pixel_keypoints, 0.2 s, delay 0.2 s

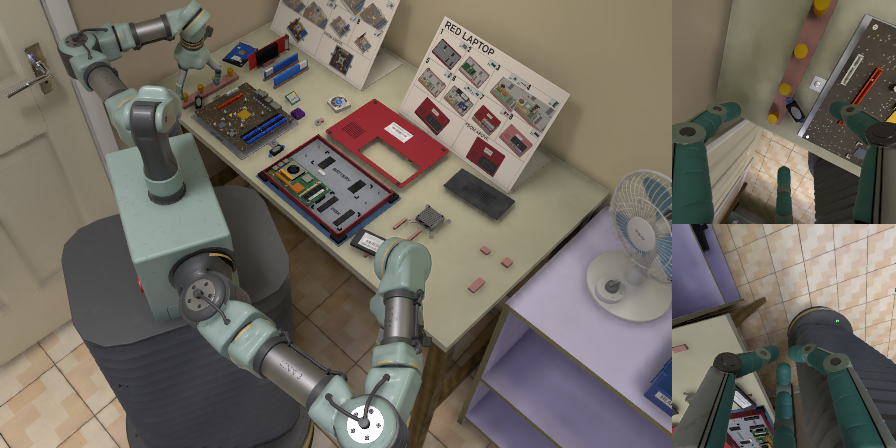R 108 211 1290, -1 62 79, -100 -2 0, 13, tips 0 -15 146, 13 7 146, -13 7 147. L -401 -402 1875, -18 46 87, 98 0 20, 109, tips 0 64 146, 53 -31 146, -54 -31 147. Base. Camera 2136, 1 -61 -79

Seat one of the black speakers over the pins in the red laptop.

R560613500564662500544661500t500500500i500500500m500500500 L356241500374286498339283502t500488500i482510500m516510500 B500500500
